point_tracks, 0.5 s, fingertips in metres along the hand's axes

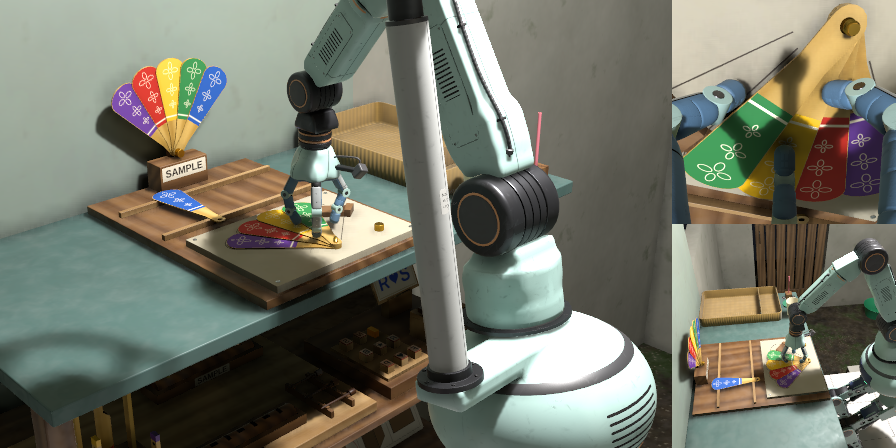R -37 -6 1791, 0 91 42, -84 23 -49, 61, tips 0 -39 147, 33 19 147, -33 20 147. Base. Camera 773, -1 -92 -40
0: (314.3, 159.1, 1.741)
1: (333.4, 215.1, 1.811)
2: (295.9, 225.0, 1.771)
3 thumb: (0.000, -0.039, 0.147)
4 index: (0.033, 0.019, 0.147)
5 middle: (-0.033, 0.020, 0.147)
base: (0.000, 0.000, 0.000)

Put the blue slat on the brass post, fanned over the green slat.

0: (296.9, 147.3, 1.747)
1: (316.1, 203.2, 1.819)
2: (279.2, 213.6, 1.776)
3 thumb: (0.000, -0.040, 0.147)
4 index: (0.034, 0.019, 0.147)
